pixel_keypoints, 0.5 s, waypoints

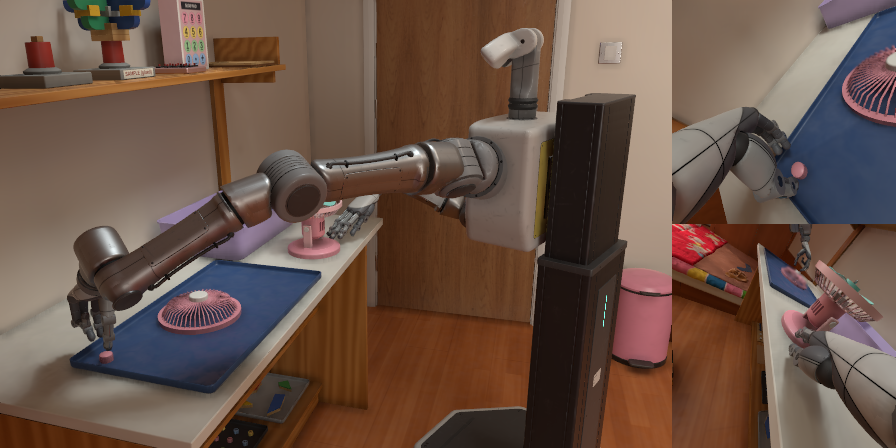R 80 42 1836, -2 96 27, -74 17 -65, 39, tips 30 105 101, 29 155 104, 5 166 110, -19 157 105. L -455 220 1135, 3 95 30, 70 20 -69, 43, tips 14 -21 134, 25 -80 135, 7 -80 135, -11 -43 71. Base. Camera 594, -3 -95 -30

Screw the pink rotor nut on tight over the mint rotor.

R525466499530519498520524504t500499501m500489511r501499500 L261606510276696512264682506t501496500i500504500m500505500r500500499 B500500500
